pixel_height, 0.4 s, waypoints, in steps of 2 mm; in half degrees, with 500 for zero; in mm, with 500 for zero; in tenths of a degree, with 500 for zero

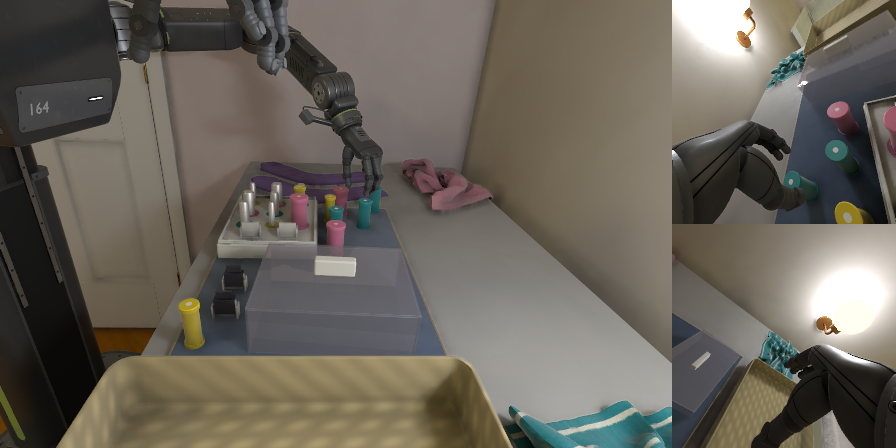R -91 9 286, 0 100 0, 99 0 -13, 81, tips 13 -10 103, 18 89 104, 3 90 105, -11 90 102, -24 88 86. L 58 256 718, 2 100 -3, -68 3 73, 44, tips 12 -11 105, 20 -68 106, 6 -68 105, -8 -34 56, -18 -33 50. Base. Camera 1143, 2 43 90, 100 -5 0

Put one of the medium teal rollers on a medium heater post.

R204051567 L365190436501501499501t500500500i500500500m500500500r500500500l499500499 B500501500
